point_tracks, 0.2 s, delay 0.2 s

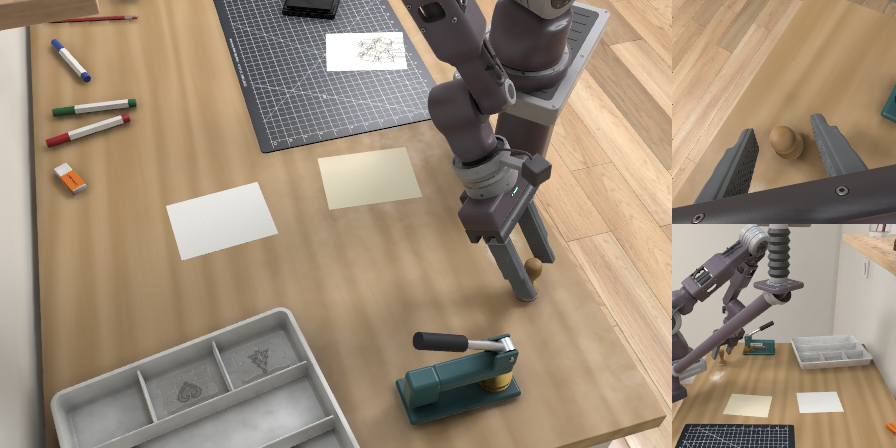R 252 60 961, 46 76 46, -53 65 -54, 54. Camera 824, -1 -65 -76
0: (498.6, 197.5, 0.906)
1: (543.5, 250.9, 0.981)
2: (521.1, 290.5, 0.941)

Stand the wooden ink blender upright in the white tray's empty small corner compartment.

0: (498.8, 198.7, 0.907)
1: (535.9, 265.8, 0.967)
2: (529.7, 276.8, 0.956)
